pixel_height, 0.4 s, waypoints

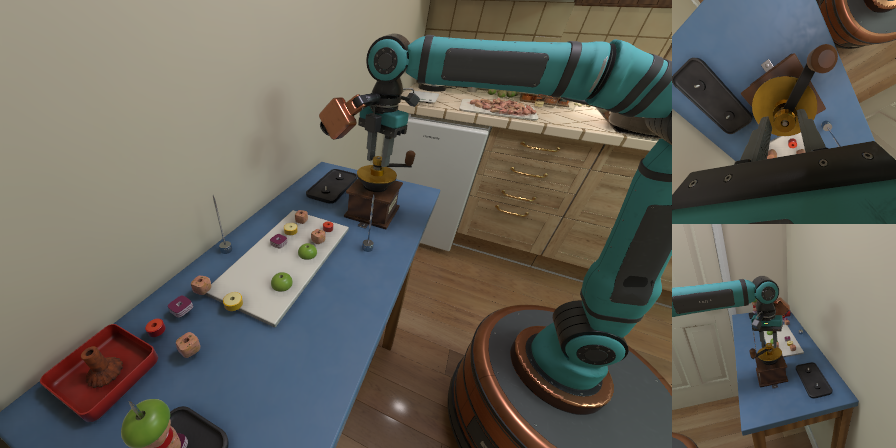R 115 311 714, 0 100 0, 68 0 -73, 37. Camera 475, 2 59 81, 100 -3 0

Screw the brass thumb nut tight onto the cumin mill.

R377157165499379500500
